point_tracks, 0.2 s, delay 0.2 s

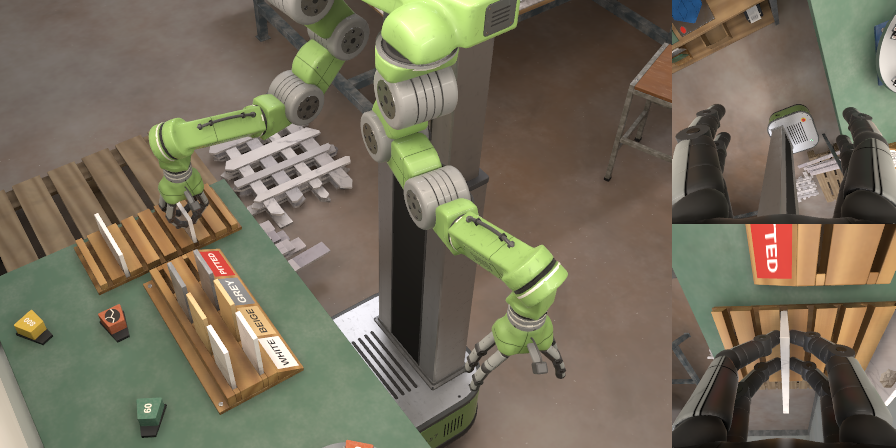R -337 -19 1897, -3 59 81, -85 41 -33, 3, tips 18 -8 146, 18 11 146, -18 11 146, -18 -8 146. L 305 248 1436, 4 68 73, -99 13 -7, 126, tips 18 74 147, 18 -74 147, -18 -74 147, -18 74 147. Base. Camera 1447, -4 -68 -73
0: (178.9, 180.8, 1.800)
1: (189.7, 212.5, 1.901)
2: (180.4, 216.6, 1.893)
3: (0.018, -0.008, 0.146)
4: (0.018, 0.011, 0.146)
5: (-0.018, 0.011, 0.146)
6: (-0.018, -0.008, 0.146)
10: (522.7, 327.0, 1.347)
11: (471.9, 374.5, 1.431)
12: (555.5, 362.4, 1.440)
13: (0.018, 0.074, 0.147)
14: (0.018, -0.074, 0.147)
15: (-0.018, -0.074, 0.147)
16: (-0.018, 0.074, 0.147)
base: (0.000, 0.000, 0.000)

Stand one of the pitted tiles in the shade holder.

0: (156.8, 158.2, 1.737)
1: (173.9, 200.7, 1.820)
2: (165.4, 204.4, 1.813)
3: (0.018, 0.016, 0.131)
4: (0.018, -0.023, 0.125)
5: (-0.018, -0.025, 0.124)
6: (-0.018, 0.026, 0.124)
10: (522.9, 327.0, 1.348)
11: (472.1, 374.5, 1.431)
12: (555.7, 362.5, 1.441)
